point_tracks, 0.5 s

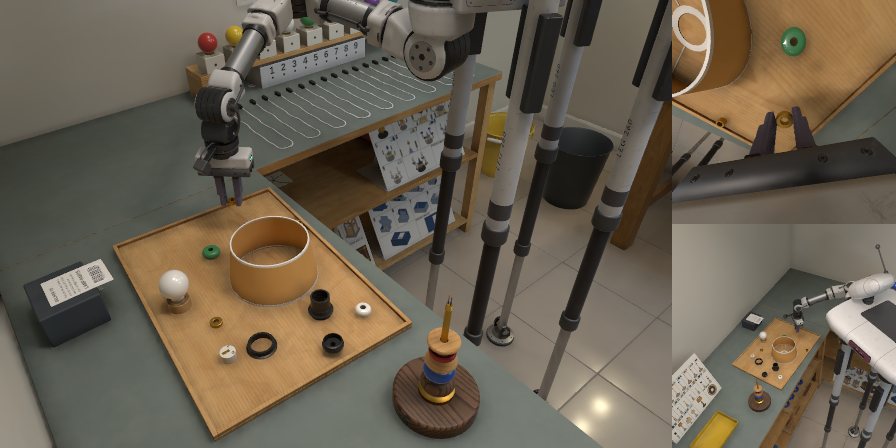R -232 -55 1158, 1 80 61, -100 -4 8, 23. Base. Camera 762, -3 -79 -61
0: (222.5, 150.6, 1.086)
1: (239.8, 198.6, 1.157)
2: (220.8, 197.9, 1.160)
base: (0.000, 0.000, 0.000)

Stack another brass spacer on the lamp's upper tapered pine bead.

0: (257.9, 147.9, 0.977)
1: (273.7, 200.9, 1.048)
2: (255.0, 200.2, 1.051)
